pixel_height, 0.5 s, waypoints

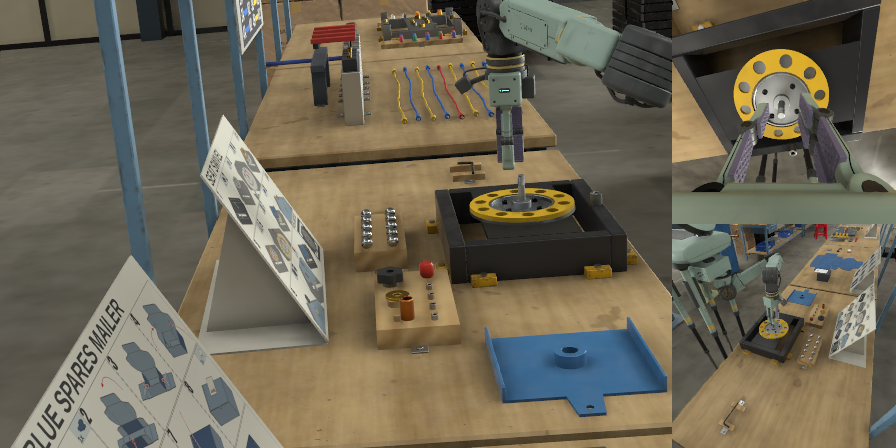R 259 454 1795, 0 100 0, 22 -1 98, 38. Base. Camera 614, -3 29 96, 100 9 0

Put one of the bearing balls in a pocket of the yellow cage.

R404180107499479500491
